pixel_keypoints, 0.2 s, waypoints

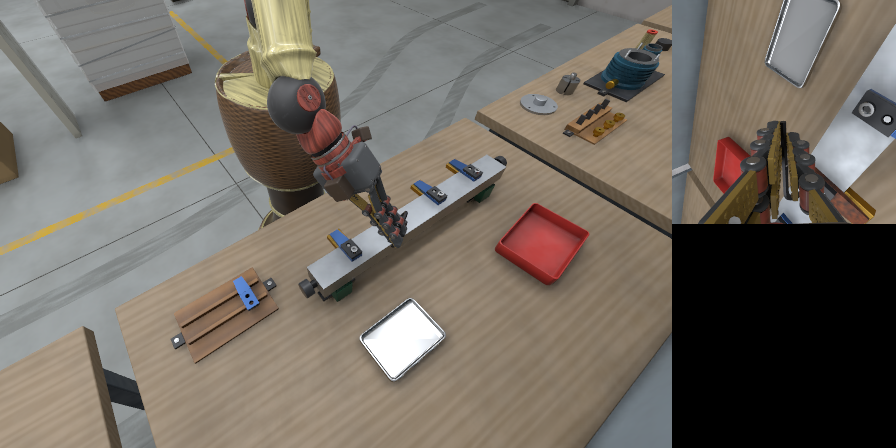R 104 16 575, 58 67 46, -70 12 70, 5. Base. Camera 1501, -3 -60 -80

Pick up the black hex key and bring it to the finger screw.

R521442503560512506552515500
